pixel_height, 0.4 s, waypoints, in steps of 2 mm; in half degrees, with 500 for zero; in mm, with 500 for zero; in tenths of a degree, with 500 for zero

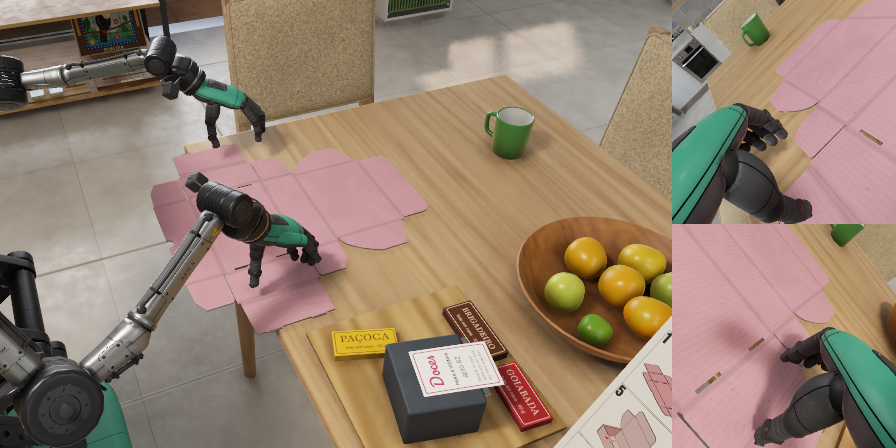R -77 798 809, -2 100 -3, 72 3 69, 81, tips 15 0 126, 21 93 128, 4 100 126, -12 102 122, -28 101 104. L -183 780 1167, 15 99 -4, -98 15 -13, 73, tips 15 -3 125, 21 -91 125, 4 -91 125, -12 -91 122, -27 -93 108. Base. Camera 1591, 2 65 76, 100 -3 0

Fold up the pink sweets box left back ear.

R248239397502471500511t500492498i500508498m500502500r500500500l500499500 L250134411499528476496t500498499i500501500m500501500r500501500l500501500 B500500500
